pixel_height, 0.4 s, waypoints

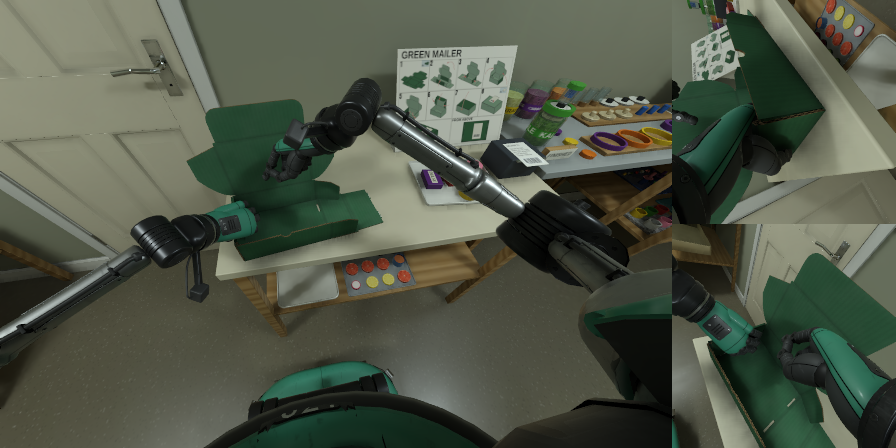R -88 327 347, -18 98 -13, -77 -6 64, 0, tips 33 78 95, 28 107 124, 5 40 64, -10 38 59, -22 37 55. L -227 452 336, -36 71 61, -90 -11 -41, 4, tips 12 -39 123, 20 -57 123, 4 -58 124, -12 -57 121, -27 -57 109. Base. Head -11 45. Camera 477, 2 79 61, 100 -3 0

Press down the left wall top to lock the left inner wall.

R263187159474535485500t500500500i501505497m500499500r500500500l500500500 L240227017498498501496t504473487i500512495m500506497r500504499l500500500 B500500499 E505500
